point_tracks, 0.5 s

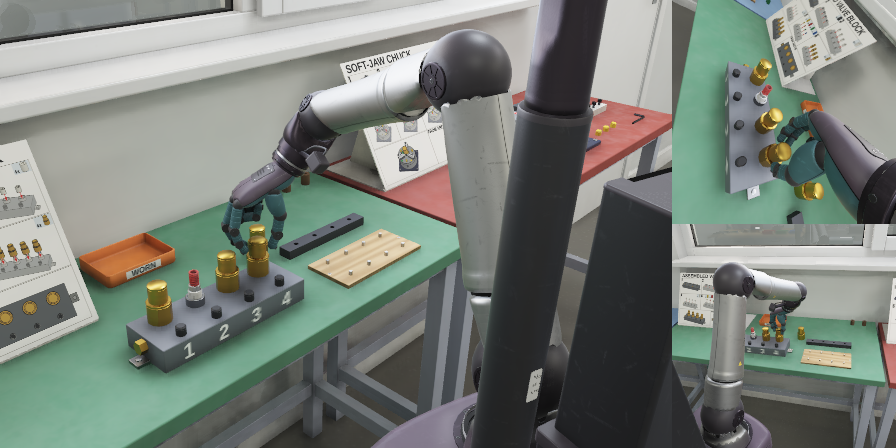R -129 31 1159, -1 89 45, -98 8 -18, 32, tips 15 23 125, 23 70 125, 6 70 125, -10 40 66, -22 39 59. Base. Camera 644, 2 -90 -44
0: (253.5, 174.4, 1.105)
1: (272.3, 240.5, 1.164)
2: (240.8, 243.2, 1.155)
3: (0.015, 0.023, 0.125)
4: (0.023, 0.070, 0.125)
5: (0.006, 0.070, 0.125)
6: (-0.010, 0.040, 0.066)
7: (-0.022, 0.039, 0.059)
base: (0.000, 0.000, 0.000)

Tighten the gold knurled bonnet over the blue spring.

0: (254.2, 174.0, 1.106)
1: (260.7, 234.4, 1.183)
2: (252.2, 248.9, 1.137)
3: (0.014, 0.024, 0.124)
7: (-0.021, 0.039, 0.059)
